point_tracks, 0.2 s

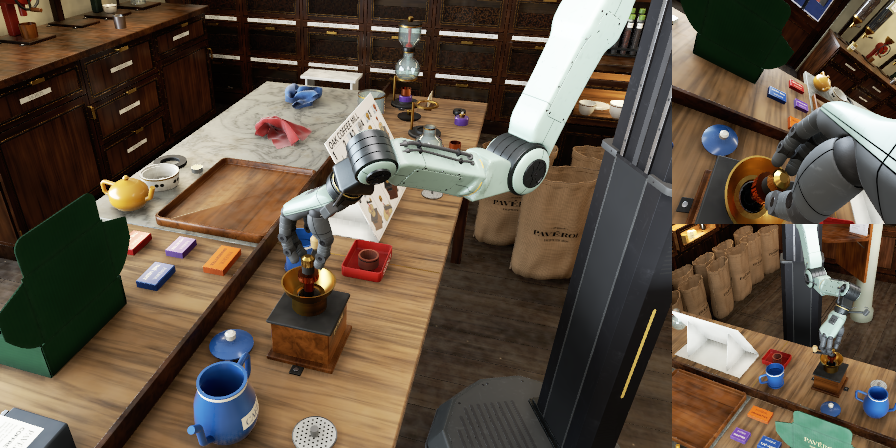R -53 61 1055, 0 86 52, -80 -31 52, 30, tips 18 31 149, 31 79 150, 7 80 150, -13 51 70. Base. Camera 817, 0 -86 -52
0: (304.9, 199.2, 0.993)
1: (317.0, 260.0, 1.042)
2: (296.6, 250.9, 1.068)
3: (0.018, 0.031, 0.149)
4: (0.031, 0.079, 0.150)
5: (0.007, 0.080, 0.150)
6: (-0.013, 0.051, 0.070)
base: (0.000, 0.000, 0.000)

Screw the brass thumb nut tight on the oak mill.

0: (305.0, 199.6, 0.994)
1: (319.5, 258.2, 1.049)
2: (293.7, 253.5, 1.062)
3: (0.019, 0.031, 0.149)
4: (0.031, 0.081, 0.150)
5: (0.007, 0.082, 0.150)
6: (-0.013, 0.049, 0.077)
